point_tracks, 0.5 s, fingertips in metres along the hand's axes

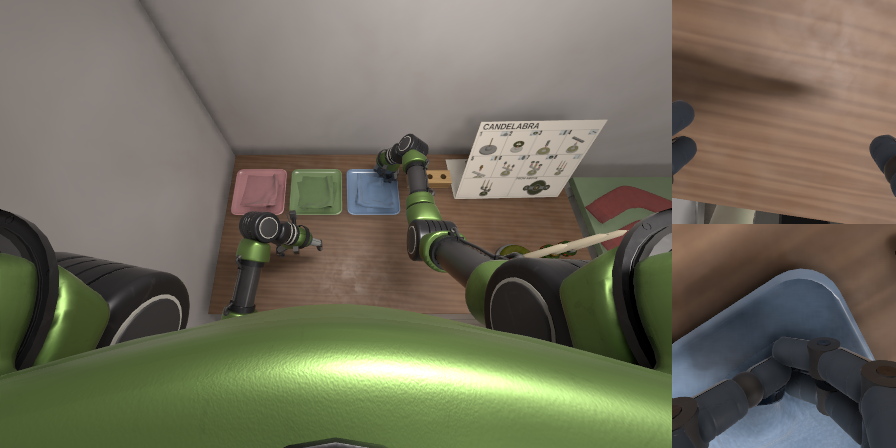R 205 -193 1015, 10 34 94, 89 38 -23, 0, tips 0 -5 140, 12 2 142, -12 6 144. L -114 82 794, -2 36 93, 100 -8 5, 105, tips 0 62 146, 12 -61 147, -12 -61 147. Base. Head 0 69. Camera 897, 0 -36 -93
0: (387.6, 159.5, 0.902)
1: (382.4, 175.6, 1.017)
2: (386.9, 177.2, 1.012)
3 thumb: (0.000, -0.005, 0.140)
4 index: (0.012, 0.002, 0.142)
5 middle: (-0.012, 0.006, 0.144)
10: (294.8, 236.8, 0.682)
11: (319.2, 246.8, 0.797)
12: (280.4, 250.0, 0.791)
13 thumb: (0.000, 0.062, 0.146)
14 index: (0.012, -0.061, 0.147)
15 middle: (-0.012, -0.061, 0.147)
base: (0.000, 0.000, 0.000)
head: (-0.002, 1.199)

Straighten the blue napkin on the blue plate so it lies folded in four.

0: (387.8, 158.6, 0.897)
1: (382.3, 174.7, 1.012)
2: (387.5, 176.6, 1.007)
3 thumb: (0.000, -0.011, 0.145)
4 index: (0.012, 0.009, 0.147)
5 middle: (-0.012, 0.008, 0.146)
10: (294.8, 236.9, 0.682)
11: (319.2, 246.8, 0.797)
12: (280.3, 250.0, 0.791)
